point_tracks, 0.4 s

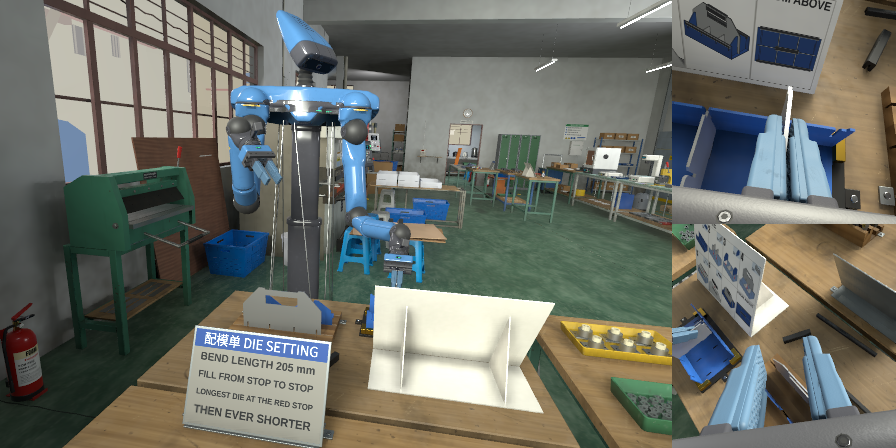R -189 -133 1120, 53 76 -37, -69 14 -71, 32. L 196 214 1239, -16 80 -58, -98 -8 16, 7. Base. Camera 1484, 4 -97 -22
0: (252.6, 150.1, 1.165)
1: (277.9, 177.5, 1.138)
2: (263.7, 178.4, 1.102)
10: (397.4, 257.3, 1.309)
11: (391.0, 288.1, 1.241)
12: (399.2, 288.9, 1.237)
base: (0.000, 0.000, 0.000)

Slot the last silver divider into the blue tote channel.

0: (252.4, 150.0, 1.165)
1: (277.8, 177.5, 1.138)
2: (263.6, 178.4, 1.102)
10: (397.8, 258.1, 1.310)
11: (392.7, 289.1, 1.241)
12: (398.8, 289.7, 1.238)
